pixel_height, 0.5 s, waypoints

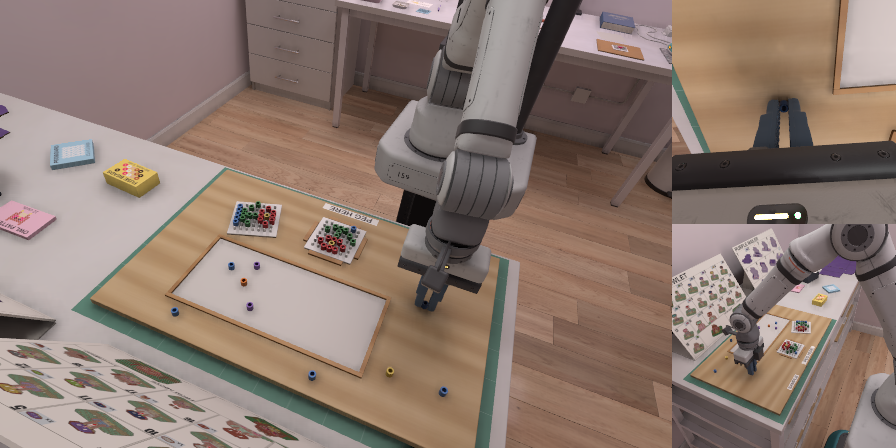R 180 494 365, 0 100 0, -93 0 37, 9. Camera 528, 6 69 72, 100 -8 0

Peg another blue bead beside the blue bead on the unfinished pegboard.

R429291053500500500498
